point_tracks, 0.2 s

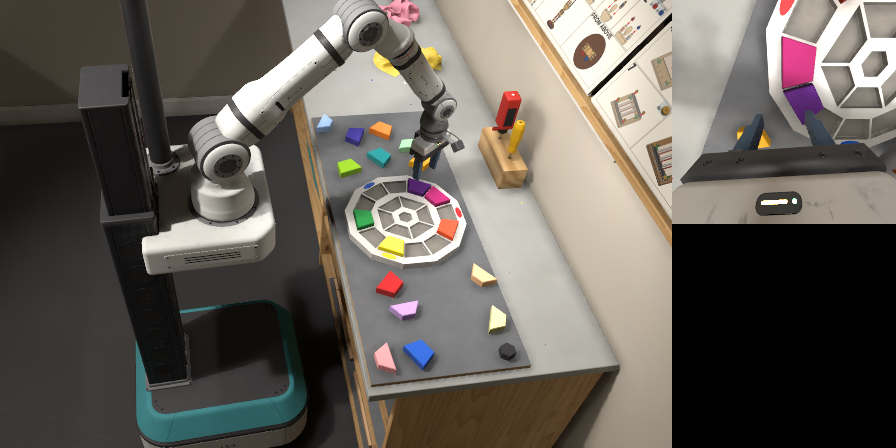R 243 -149 1831, -6 68 73, -71 49 -51, 59. Base. Camera 1311, 6 -67 -74
0: (431.1, 134.6, 1.744)
1: (433.0, 162.3, 1.852)
2: (414.4, 175.1, 1.811)
base: (0.000, 0.000, 0.000)

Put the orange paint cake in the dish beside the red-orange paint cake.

0: (417.9, 118.2, 1.787)
1: (419.6, 145.6, 1.896)
2: (403.1, 159.0, 1.853)
